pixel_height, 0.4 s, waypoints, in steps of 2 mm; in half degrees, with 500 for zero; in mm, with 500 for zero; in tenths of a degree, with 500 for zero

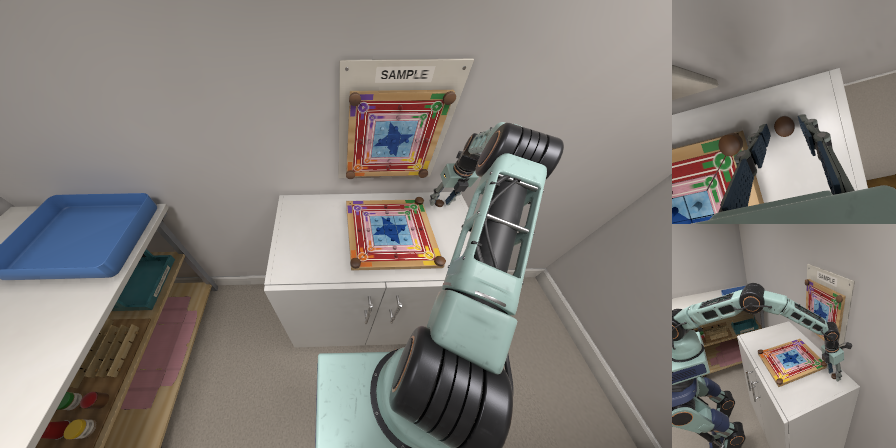R 414 682 682, -1 98 21, 100 0 3, 52. Base. Camera 1509, 0 77 63, 100 0 0

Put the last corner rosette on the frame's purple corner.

R440199413500499500453 B500500500
